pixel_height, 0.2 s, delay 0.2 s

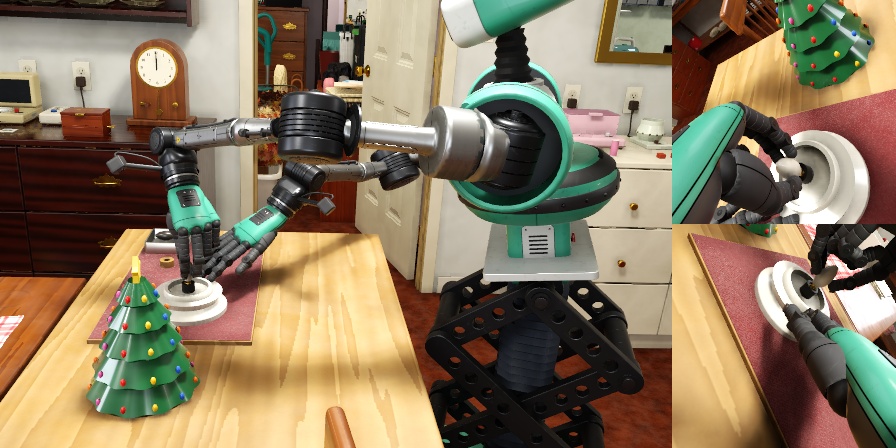R -137 524 1115, -10 99 3, -78 -6 -62, 29, tips 56 104 74, 26 144 96, 5 154 102, -18 145 97, -40 123 85. L -237 459 1007, 1 100 0, -47 0 88, 17, tips 15 -30 124, 24 -62 125, 6 -63 125, -10 -40 65, -21 -39 59. Base. Camera 545, 1 34 94, 100 -4 0

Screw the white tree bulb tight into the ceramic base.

R253281011504500494485t500500500i500501499m502484514r500500500l500501500 L185267085500522500483t504466485i497518494m499517493r500500497l501501497 B500500500
